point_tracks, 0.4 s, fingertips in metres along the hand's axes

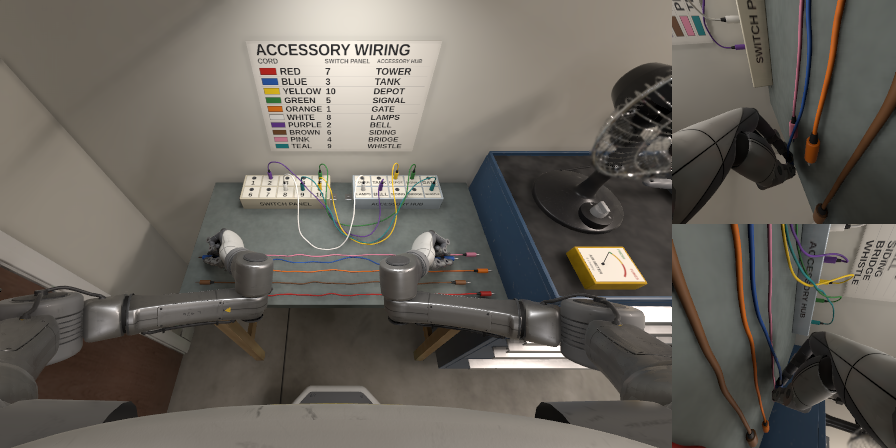R 296 89 767, 85 29 43, -1 -82 57, 0, tips 17 39 135, 17 61 136, 7 48 69, -11 45 61. L -339 85 771, -85 30 42, 0 82 -58, 0, tips 17 -40 134, 22 -61 137, 7 -47 69, -11 -46 61. Base. Head 0 54. Camera 703, 0 -58 -81
0: (412.8, 244.7, 0.715)
1: (446.8, 259.7, 0.761)
2: (445.1, 253.1, 0.772)
3 thumb: (0.017, 0.039, 0.135)
4 index: (0.017, 0.061, 0.136)
5 middle: (0.007, 0.048, 0.069)
6 ring: (-0.011, 0.045, 0.061)
10: (240.5, 242.6, 0.720)
11: (207.7, 258.1, 0.765)
12: (209.6, 251.5, 0.777)
13 thumb: (0.017, -0.040, 0.134)
14 index: (0.022, -0.061, 0.137)
15 middle: (0.007, -0.047, 0.069)
16 ring: (-0.011, -0.046, 0.061)
base: (0.000, 0.000, 0.000)
head: (0.002, 0.949)

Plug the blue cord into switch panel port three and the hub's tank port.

0: (421.1, 222.9, 0.642)
1: (448.9, 246.4, 0.703)
2: (448.1, 239.1, 0.713)
3 thumb: (0.018, 0.052, 0.130)
4 index: (0.019, 0.050, 0.131)
5 middle: (0.007, 0.049, 0.068)
6 ring: (-0.011, 0.046, 0.060)
10: (234.2, 221.2, 0.649)
11: (208.1, 245.1, 0.710)
12: (209.1, 237.9, 0.720)
13 thumb: (0.021, -0.055, 0.129)
14 index: (0.020, -0.043, 0.129)
15 middle: (0.007, -0.049, 0.068)
16 ring: (-0.011, -0.047, 0.060)
head: (0.004, 0.948)
